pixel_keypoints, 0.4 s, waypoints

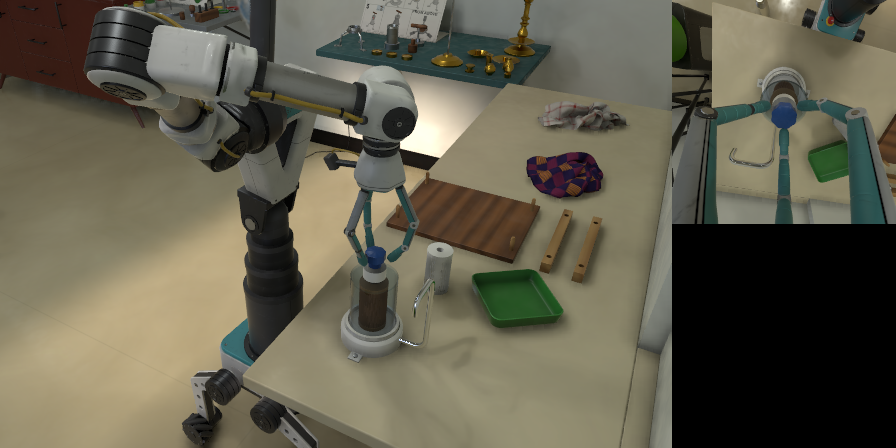R 70 52 1027, -1 83 55, 72 -38 58, 43, tips 0 -28 200, 24 14 200, -24 14 199. Camera 806, 0 -84 -55

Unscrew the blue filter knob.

R541455500525551504550533496t500500500i500500500m500499500
